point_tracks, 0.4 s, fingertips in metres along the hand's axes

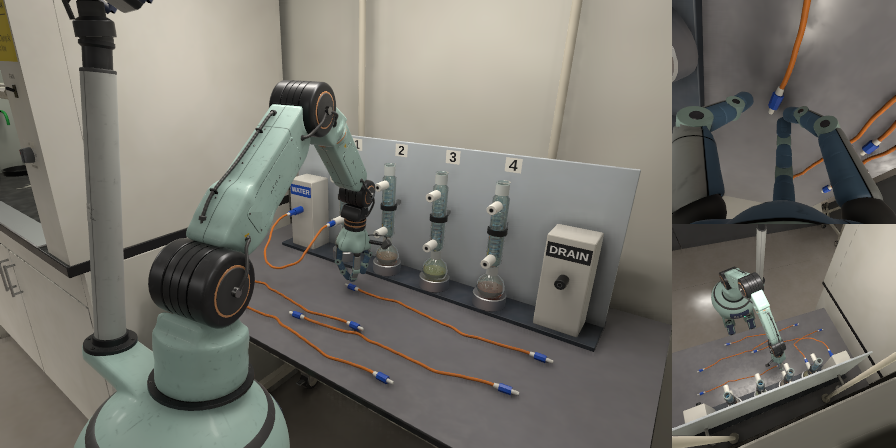R 43 144 1245, -5 91 42, -72 26 -64, 26, tips 0 -47 147, 7 3 147, -7 4 148. Base. Camera 629, -1 -94 -35
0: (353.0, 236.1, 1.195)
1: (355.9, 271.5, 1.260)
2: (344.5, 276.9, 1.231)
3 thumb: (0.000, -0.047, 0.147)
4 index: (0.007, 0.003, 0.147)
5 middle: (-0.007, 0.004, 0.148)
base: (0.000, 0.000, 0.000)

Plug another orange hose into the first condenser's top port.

0: (352.9, 246.5, 1.207)
1: (353.5, 282.3, 1.266)
2: (347.0, 285.4, 1.249)
3 thumb: (0.000, -0.040, 0.147)
4 index: (0.004, 0.002, 0.147)
5 middle: (-0.004, 0.002, 0.147)
